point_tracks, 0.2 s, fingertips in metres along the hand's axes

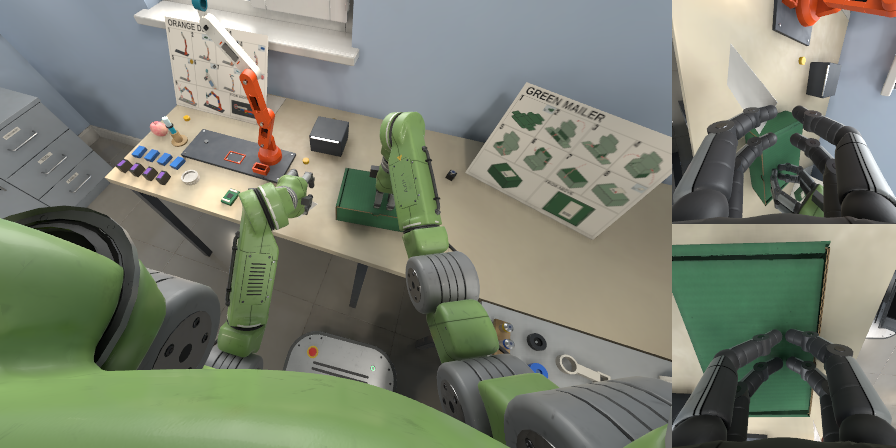R 139 -68 764, 0 49 87, -20 86 -48, 3, tips 18 -9 146, 18 10 146, -18 10 146, -18 -9 146. L -85 -88 685, 15 -26 96, 15 -95 -28, 16, tips 18 16 147, 18 -15 146, -18 -16 146, -18 16 146. Base. Camera 723, 0 -49 -87
0: (390.1, 173.0, 0.660)
1: (383.2, 196.7, 0.770)
2: (382.3, 203.1, 0.759)
3 thumb: (0.018, -0.009, 0.146)
4 index: (0.018, 0.010, 0.146)
5 middle: (-0.018, 0.010, 0.146)
6 ring: (-0.018, -0.009, 0.146)
10: (287.8, 196.7, 0.570)
11: (303.3, 182.6, 0.680)
12: (301.8, 196.1, 0.690)
13 thumb: (0.018, 0.016, 0.147)
14 index: (0.018, -0.015, 0.146)
15 middle: (-0.018, -0.016, 0.146)
16 ring: (-0.018, 0.016, 0.146)
base: (0.000, 0.000, 0.000)

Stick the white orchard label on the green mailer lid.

0: (392.2, 168.2, 0.645)
1: (384.8, 192.9, 0.756)
2: (383.8, 200.0, 0.743)
3 thumb: (0.018, -0.012, 0.147)
5 middle: (-0.018, 0.010, 0.147)
6 ring: (-0.018, -0.012, 0.147)
10: (287.9, 192.5, 0.560)
11: (303.6, 178.9, 0.670)
12: (302.0, 192.6, 0.680)
14 index: (0.018, -0.016, 0.146)
15 middle: (-0.018, -0.015, 0.146)
16 ring: (-0.018, 0.015, 0.146)
